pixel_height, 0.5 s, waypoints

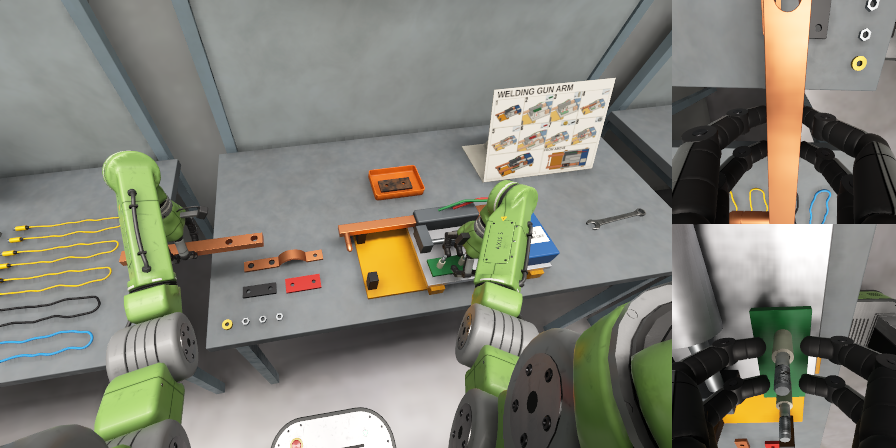R 321 756 410, -17 99 -3, 16 0 -99, 26, tips 19 -21 130, 18 21 131, -18 20 130, -18 -21 130. L -359 657 395, 0 100 0, 16 0 -99, 23, tips 19 20 146, 18 -20 146, -18 -19 146, -18 20 146. Base. Head -9 54. Camera 820, 0 82 58, 100 0 0

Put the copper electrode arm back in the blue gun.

R472247137500500497512t500492501i500508500m500509500r500491500 L229250170500500500485t500473486i500539477m500538478r500462478 B500500500
